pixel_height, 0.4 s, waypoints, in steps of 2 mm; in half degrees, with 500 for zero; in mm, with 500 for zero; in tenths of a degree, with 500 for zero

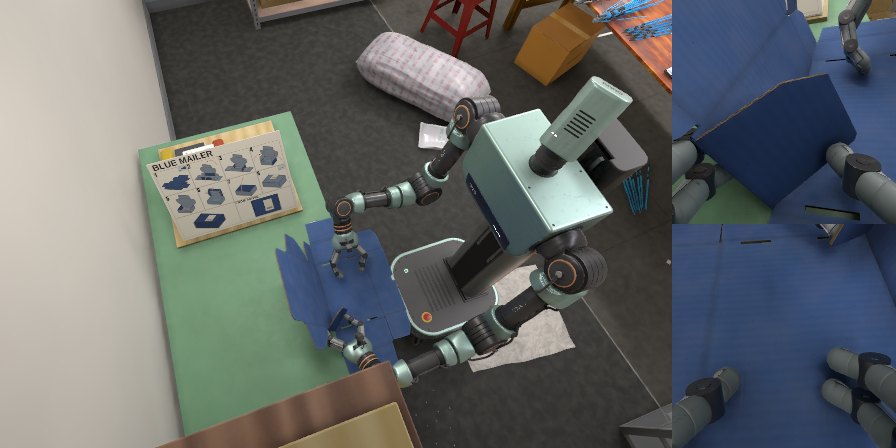R 72 1253 416, 18 72 -68, -96 -1 -27, 55, tips 0 -38 146, 12 36 146, -12 33 146. L 28 1238 238, -53 37 76, 85 25 47, 58, tips 0 37 146, 12 -42 147, -12 -35 147. Base. Camera 2038, 2 90 43, 100 -2 0

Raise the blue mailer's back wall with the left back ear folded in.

R350271386503500496510t500500500i500500500m500520502 L341322391477515521502t500499500i500501500m500502500 B500500500
